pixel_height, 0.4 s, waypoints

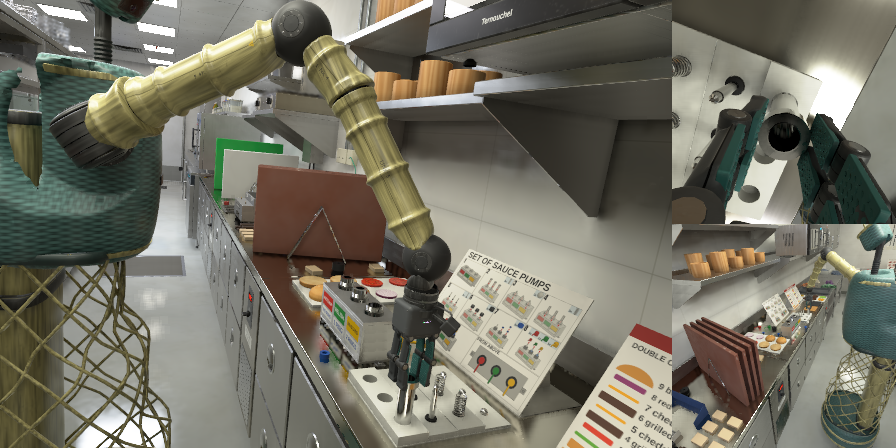R 186 421 764, 0 100 0, -91 0 -42, 38. Base. Camera 544, 2 19 98, 99 -11 0

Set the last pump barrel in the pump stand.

R410349169500500500490
